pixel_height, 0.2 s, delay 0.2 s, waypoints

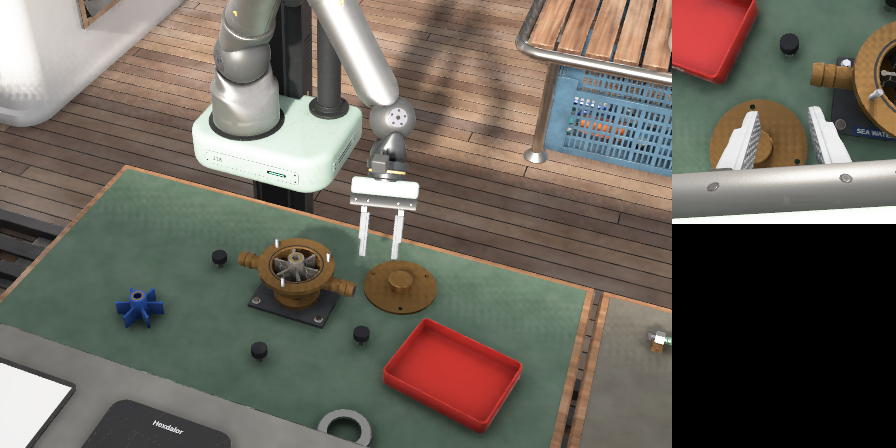R 83 986 1050, -9 78 -62, -99 0 15, 43. Camera 1081, 1 66 75, 100 -1 0

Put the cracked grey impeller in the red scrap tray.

R320238132498516501500
